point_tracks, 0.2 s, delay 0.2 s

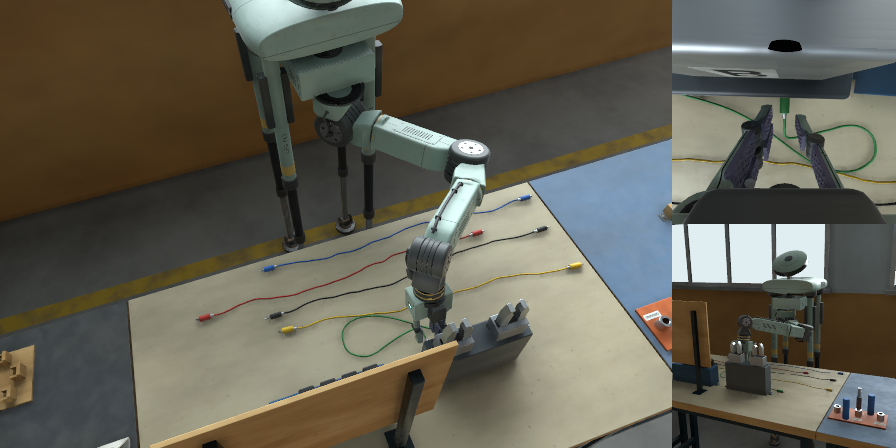R 203 240 1085, 11 73 68, -94 30 -17, 29. Base. Camera 1099, -4 -59 -80
0: (427.6, 297.6, 1.004)
1: (436.6, 327.6, 1.089)
2: (416.4, 334.9, 1.081)
base: (0.000, 0.000, 0.000)

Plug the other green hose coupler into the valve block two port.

0: (428.2, 273.8, 1.007)
1: (441.7, 308.7, 1.084)
2: (420.5, 318.4, 1.072)
